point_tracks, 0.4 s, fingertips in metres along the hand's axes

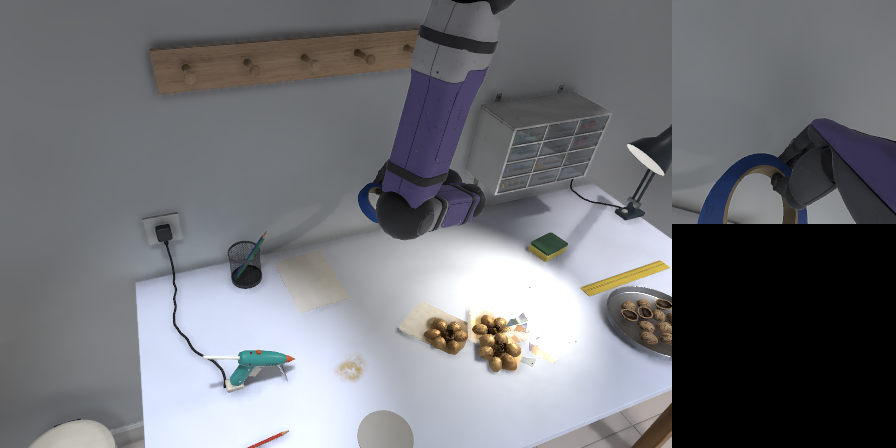R 113 -99 1243, -51 45 73, -14 -88 45, 10, tips 15 37 121, 19 62 122, 4 61 123, -12 57 120, -28 59 108. Base. Camera 904, 4 -78 -63
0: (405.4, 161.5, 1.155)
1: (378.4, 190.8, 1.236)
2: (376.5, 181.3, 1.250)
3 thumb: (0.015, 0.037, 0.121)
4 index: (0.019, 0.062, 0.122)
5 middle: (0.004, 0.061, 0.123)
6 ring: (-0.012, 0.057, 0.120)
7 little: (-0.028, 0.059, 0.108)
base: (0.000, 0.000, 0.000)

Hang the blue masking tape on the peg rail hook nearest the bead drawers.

0: (439.3, 144.3, 1.127)
1: (406.9, 165.3, 1.221)
2: (407.6, 158.7, 1.229)
3 thumb: (0.019, 0.066, 0.105)
4 index: (0.020, 0.042, 0.116)
5 middle: (0.005, 0.050, 0.118)
6 ring: (-0.012, 0.056, 0.119)
7 little: (-0.027, 0.059, 0.108)
